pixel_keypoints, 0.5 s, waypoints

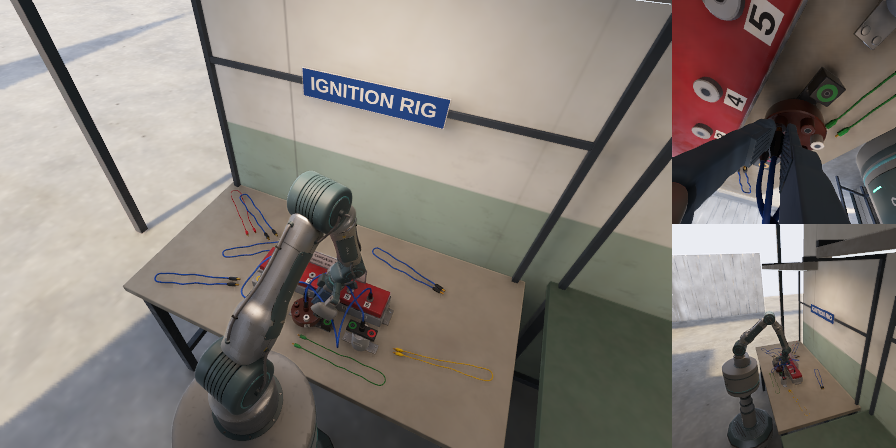R -64 263 1260, -44 58 68, -17 69 -70, 12. Base. Camera 1179, 2 -70 -71

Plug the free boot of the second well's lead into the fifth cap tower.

R494590504480611500479617507
